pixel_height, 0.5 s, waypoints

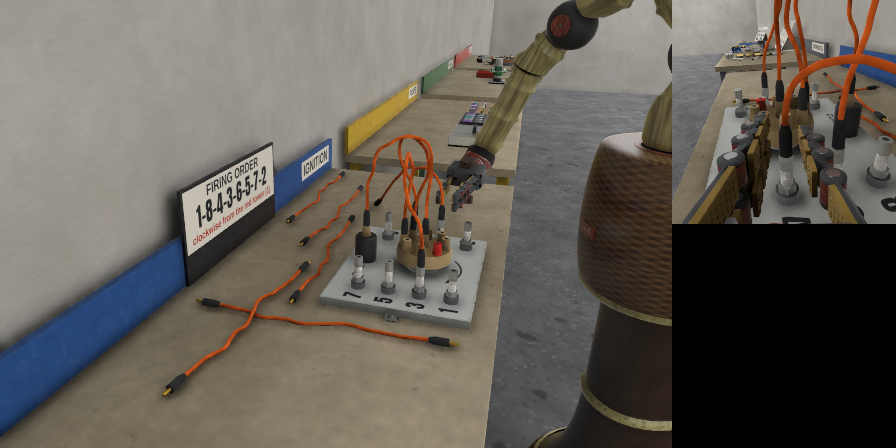R 277 445 1286, -47 15 -87, -88 -1 48, 27. Base. Camera 572, 0 37 93, 100 -1 0

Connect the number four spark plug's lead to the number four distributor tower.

R467171171542492481500 B500500500
